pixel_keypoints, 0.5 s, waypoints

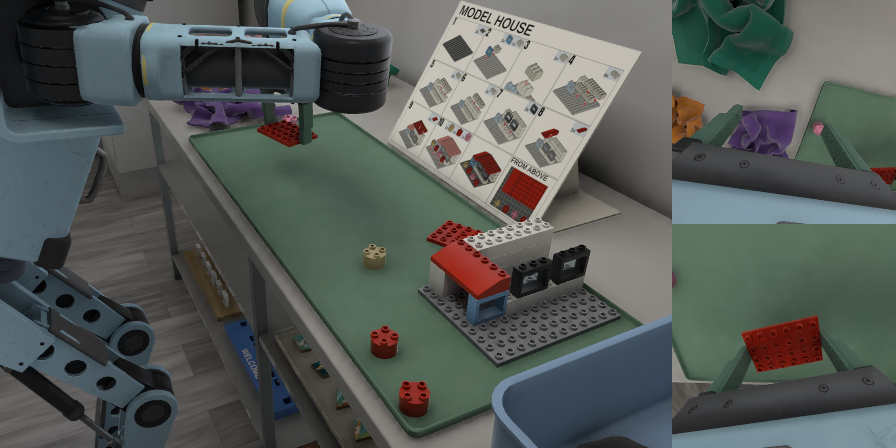R -87 -170 1124, 1 86 51, 65 38 -66, 95. L -82 -412 1385, 0 87 49, 44 44 -78, 110. Base. Camera 490, 0 -87 -50

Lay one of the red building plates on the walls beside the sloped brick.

R518273360498370371539402363 L460138500 B500500500
